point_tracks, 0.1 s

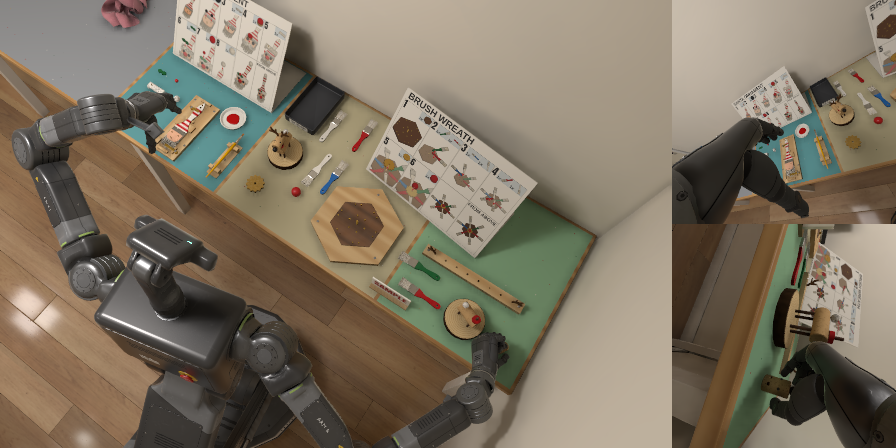R 432 325 1365, 79 -1 62, -30 -88 36, 21, tips 15 21 124, 15 72 126, 6 43 74, -10 40 66, -21 39 60. L -405 -225 1222, 0 37 93, -37 86 -35, 96, tips 15 12 123, 21 -106 124, 4 -106 125, -13 -107 122, -28 -104 102. Base. Camera 1419, 0 -38 -93
0: (470.9, 354.2, 1.291)
1: (502.5, 354.2, 1.357)
2: (496.1, 338.9, 1.372)
3: (0.015, 0.021, 0.124)
4: (0.015, 0.072, 0.126)
5: (0.006, 0.043, 0.074)
6: (-0.010, 0.040, 0.066)
7: (-0.021, 0.039, 0.060)
10: (145.8, 97.3, 1.111)
11: (151.1, 147.7, 1.202)
12: (174.9, 108.4, 1.242)
13: (0.015, 0.012, 0.123)
14: (0.021, -0.106, 0.124)
15: (0.004, -0.106, 0.125)
16: (-0.013, -0.107, 0.122)
17: (-0.028, -0.104, 0.102)
base: (0.000, 0.000, 0.000)

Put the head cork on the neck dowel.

0: (470.8, 354.2, 1.291)
1: (502.1, 353.3, 1.358)
2: (496.5, 339.9, 1.371)
3: (0.016, 0.026, 0.124)
4: (0.015, 0.067, 0.126)
5: (0.006, 0.043, 0.073)
7: (-0.021, 0.039, 0.059)
10: (145.7, 97.4, 1.111)
11: (151.1, 147.8, 1.202)
12: (174.8, 108.4, 1.242)
